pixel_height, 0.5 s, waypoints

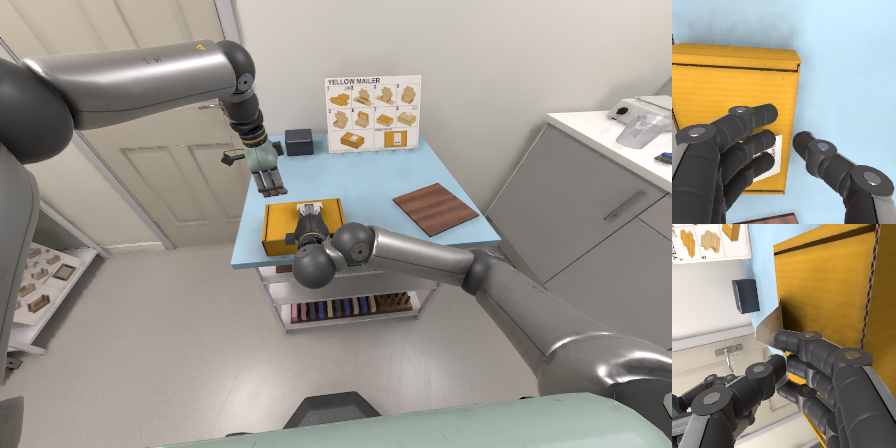R -68 435 427, -13 40 91, 6 92 -40, 0, tips 0 -6 145, 23 2 145, 0 8 147, -23 -1 145. L -169 405 517, 13 99 7, -13 -5 99, 13, tips 0 16 145, 23 -14 146, 0 -15 146, -23 -14 146. Base. Head -6 47. Camera 551, 0 73 68, 100 0 0

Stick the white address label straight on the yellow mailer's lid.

R310216116500500500500t500505498i500500500m500490495r500500500 L307187133502499516501t500500500i500500500m500500500r500500500 B500500500
